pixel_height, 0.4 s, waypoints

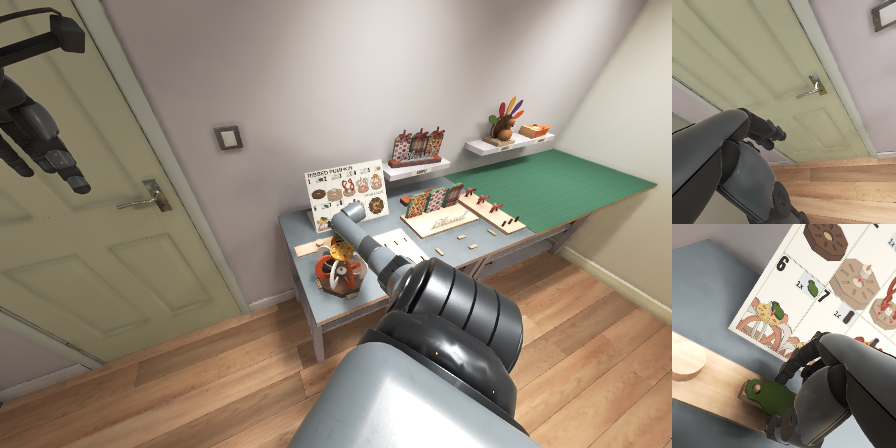R 28 691 737, 1 100 0, -22 1 98, 20, tips 16 21 123, 26 71 124, 6 44 72, -13 41 64. L -390 154 294, 0 100 0, 81 0 -59, 96, tips 17 13 122, 29 -106 123, 6 -107 125, -18 -107 121. Camera 726, 0 65 76, 100 0 0

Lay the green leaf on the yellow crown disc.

R341233036500500500485t502509499i499490498m500500495r500500495 L066171572
